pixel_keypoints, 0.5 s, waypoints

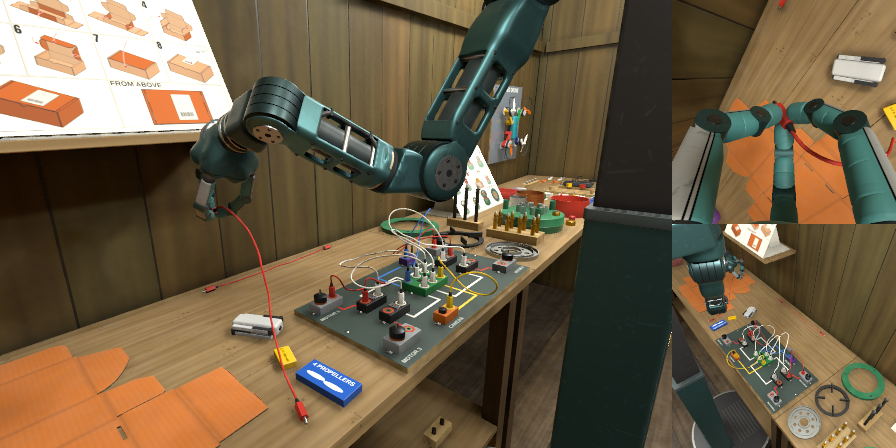R -208 -24 625, -38 71 59, 63 67 -40, 6, tips 0 -11 150, 10 6 150, -9 5 150. Base. Camera 396, -3 -96 -27

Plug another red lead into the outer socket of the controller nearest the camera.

R388341477366422488382450471t500523485i462481463m537483466
